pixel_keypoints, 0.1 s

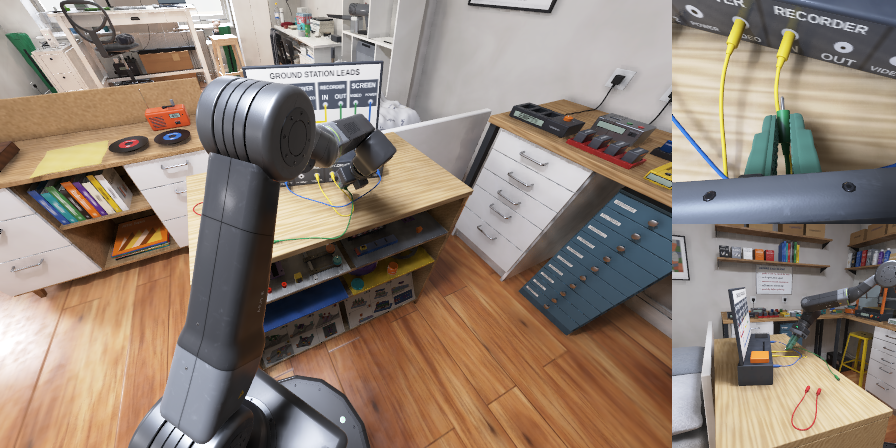R 28 -130 809, -32 20 93, 86 -36 37, 10. Base. Head -60 45. Camera 540, 0 -71 -71

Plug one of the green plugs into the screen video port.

R531412528518434535523431526 B500500500
